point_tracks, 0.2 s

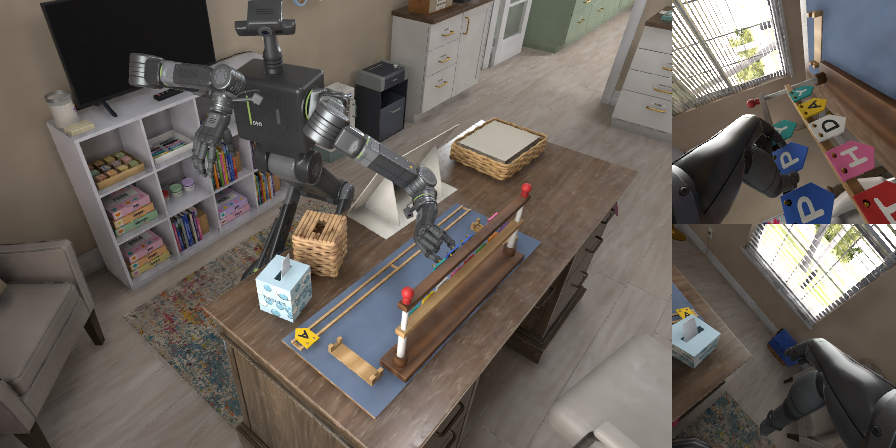R -317 -168 1331, 1 78 62, -43 57 -70, 96, tips 15 -12 123, 21 106 124, 4 106 125, -13 107 122, -28 104 102. L 284 79 1233, 67 70 -26, 69 -46 56, 26, tips 15 -18 124, 15 -74 125, 7 -45 62, -10 -42 56, -22 -42 51. Base. Camera 1838, -1 -78 -62
0: (212.8, 122.4, 1.256)
1: (232.3, 152.3, 1.372)
2: (207.1, 172.4, 1.290)
3: (0.015, -0.012, 0.123)
4: (0.021, 0.106, 0.124)
5: (0.004, 0.106, 0.125)
6: (-0.013, 0.107, 0.122)
7: (-0.028, 0.104, 0.102)
10: (413.1, 221.0, 1.264)
11: (451.3, 249.4, 1.246)
12: (441.1, 258.3, 1.220)
13: (0.015, -0.018, 0.124)
14: (0.015, -0.074, 0.125)
15: (0.007, -0.045, 0.062)
16: (-0.010, -0.042, 0.056)
17: (-0.022, -0.042, 0.051)
base: (0.000, 0.000, 0.000)

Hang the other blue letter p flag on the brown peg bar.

0: (212.9, 122.4, 1.256)
1: (232.3, 152.3, 1.371)
2: (207.1, 172.4, 1.290)
10: (415.0, 222.3, 1.261)
11: (451.8, 252.2, 1.239)
12: (444.9, 258.3, 1.221)
13: (0.016, -0.030, 0.122)
14: (0.016, -0.063, 0.123)
15: (0.007, -0.044, 0.063)
16: (-0.010, -0.043, 0.056)
